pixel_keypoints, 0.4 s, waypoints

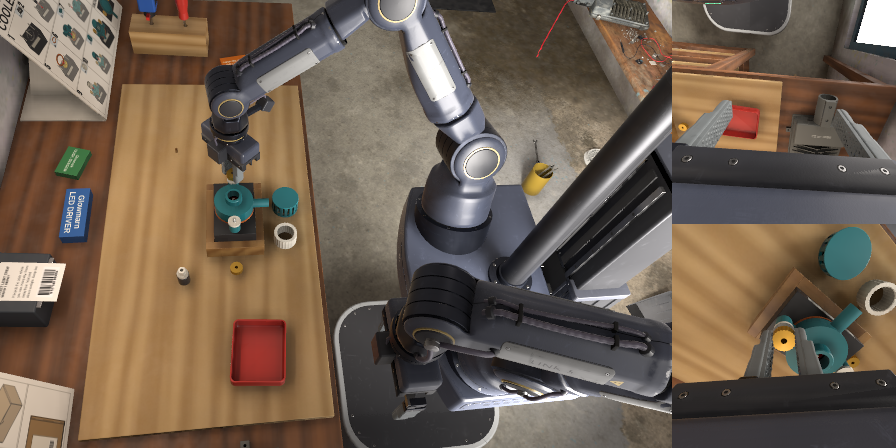R -212 -106 1082, -12 52 84, 76 60 -26, 22. L 80 200 734, -12 52 84, 12 85 -51, 110. Base. Camera 1013, 12 -52 -84

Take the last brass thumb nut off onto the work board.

R394362499391422492401419507 L578670500565786500549647500 B500500500
